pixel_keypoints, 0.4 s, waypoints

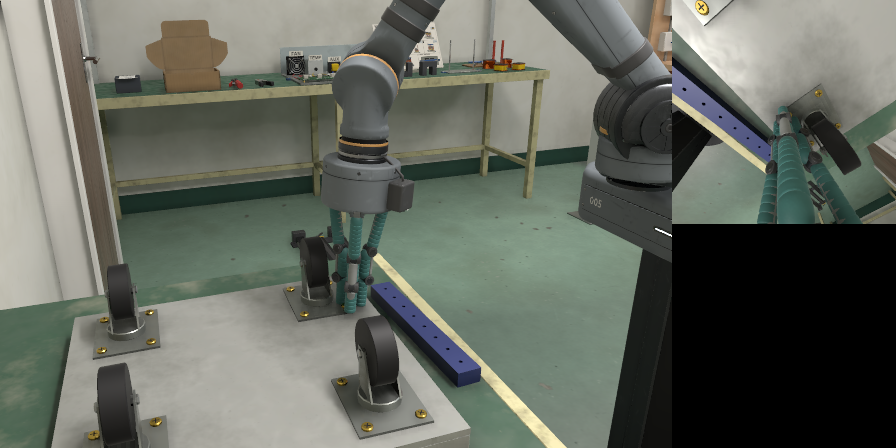R 21 104 818, -6 95 32, -90 8 -42, 15. Base. Camera 1215, -2 -93 -36

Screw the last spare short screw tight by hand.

R521493482521615481508611504 B500500500
